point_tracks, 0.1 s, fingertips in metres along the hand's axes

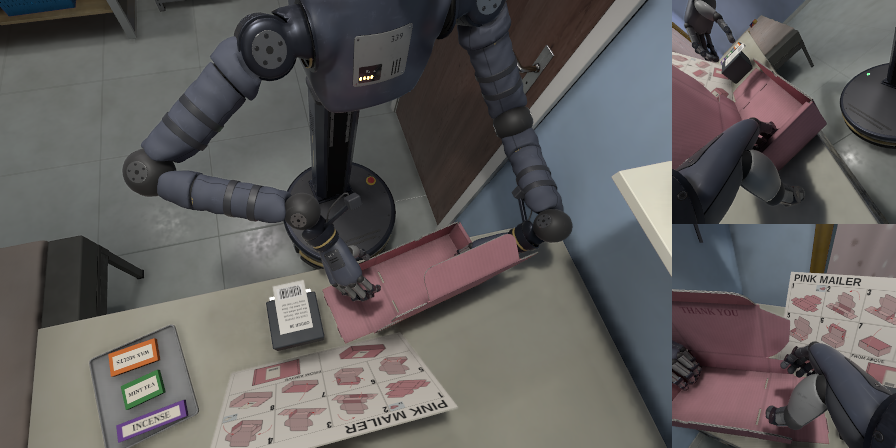R 76 109 795, 55 25 79, 22 88 -43, 60, tips 15 9 124, 21 84 125, 4 85 125, -13 85 121, -28 87 109. L 371 86 945, 3 38 93, 97 -22 6, 72, tips 15 -3 125, 21 -90 125, 4 -90 125, -13 -90 122, -28 -92 108. Base. Camera 1739, 4 -39 -92
0: (339.9, 263.0, 0.700)
1: (364.3, 255.2, 0.812)
2: (373.5, 288.4, 0.778)
3 thumb: (0.015, 0.009, 0.124)
4 index: (0.021, 0.084, 0.125)
5 middle: (0.004, 0.085, 0.125)
6 ring: (-0.013, 0.085, 0.121)
7 little: (-0.028, 0.087, 0.109)
10: (490.0, 240.4, 0.834)
11: (489.4, 251.3, 0.948)
12: (456.8, 259.0, 0.943)
13 thumb: (0.015, -0.003, 0.125)
14 index: (0.021, -0.090, 0.125)
15 middle: (0.004, -0.090, 0.125)
16 ring: (-0.013, -0.090, 0.122)
17 little: (-0.028, -0.092, 0.108)
base: (0.000, 0.000, 0.000)

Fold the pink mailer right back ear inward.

0: (335.3, 282.6, 0.729)
1: (361.1, 269.7, 0.839)
2: (369.6, 302.7, 0.808)
3 thumb: (0.015, 0.010, 0.124)
10: (488.5, 241.4, 0.841)
11: (488.4, 252.2, 0.954)
12: (455.7, 259.8, 0.949)
14 index: (0.021, -0.091, 0.125)
15 middle: (0.004, -0.091, 0.125)
16 ring: (-0.013, -0.091, 0.122)
17 little: (-0.028, -0.093, 0.108)
